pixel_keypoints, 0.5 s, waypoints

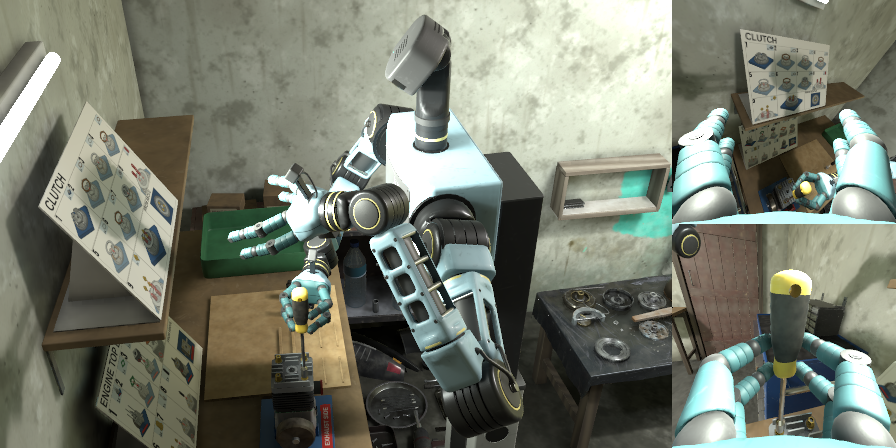R -67 194 1431, -15 58 -80, -99 -12 10, 23, tips 19 -17 128, 19 22 131, -19 18 131, -19 -17 130. L -118 -13 1135, -81 4 58, 40 -69 60, 112, tips 19 66 131, 19 -66 131, -19 -66 131, -19 66 131. Base. Camera 1305, -3 -83 -55

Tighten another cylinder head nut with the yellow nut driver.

R474582499472640499458638497t499525487i501457472m501466482r501532483 L487481500445445500407530500 B500500500
